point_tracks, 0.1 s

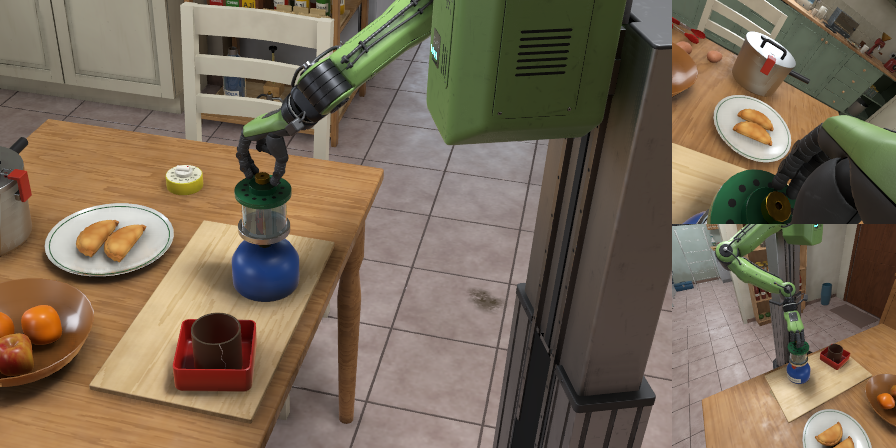R -126 -86 1613, -6 81 58, -85 -34 39, 31, tips 15 24 124, 23 70 126, 6 70 125, -10 40 66. Base. Camera 1086, 1 -83 -56
0: (263.1, 112.0, 1.544)
1: (274.5, 177.9, 1.603)
2: (250.1, 168.4, 1.623)
3: (0.015, 0.024, 0.124)
4: (0.023, 0.070, 0.126)
5: (0.006, 0.070, 0.125)
6: (-0.010, 0.040, 0.066)
base: (0.000, 0.000, 0.000)

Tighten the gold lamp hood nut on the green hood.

0: (259.3, 112.0, 1.546)
1: (276.3, 175.1, 1.611)
2: (246.9, 173.2, 1.615)
6: (-0.010, 0.040, 0.065)
